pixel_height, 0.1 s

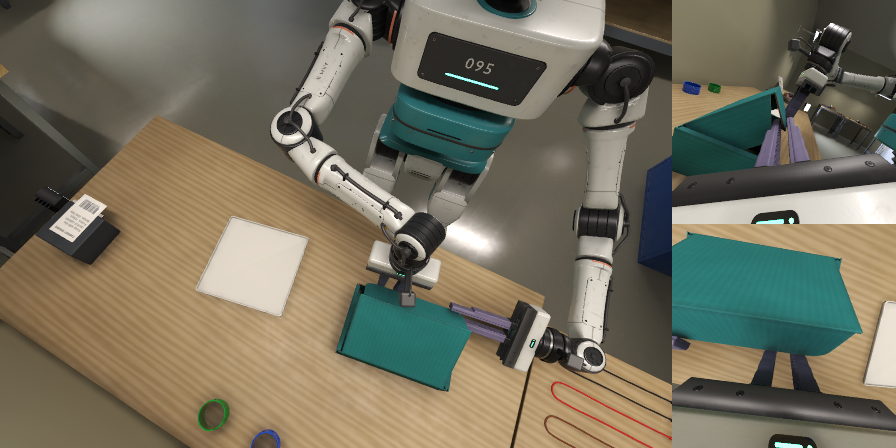R 141 719 172, -3 100 -9, -95 0 32, 24. L 269 675 112, -95 0 32, 27 -56 79, 13. Base. Camera 809, 3 91 42, 100 -3 0

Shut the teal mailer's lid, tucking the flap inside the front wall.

R386288085504500499500 L454313134499500500500 B500500500
